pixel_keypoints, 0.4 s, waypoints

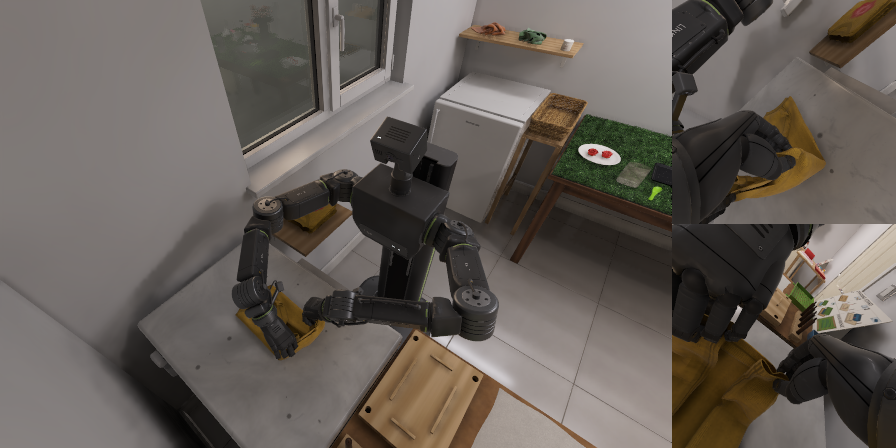R -131 337 899, 5 70 71, 69 49 -53, 1, tips 13 35 103, 18 49 105, 3 48 105, -11 44 103, -24 45 92. L -49 273 957, 3 68 73, 83 39 -40, 2, tips 13 -35 103, 17 -49 105, 3 -49 104, -10 -44 103, -23 -46 92. Base. Camera 1843, -3 -69 -72

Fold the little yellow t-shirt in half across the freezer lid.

R431623498439657493441661497t500506498i500496499m500497499r500500500l500500500 L466581498474618497470615494t500493498i500506498m500502499r500500500l500500500 B500500500
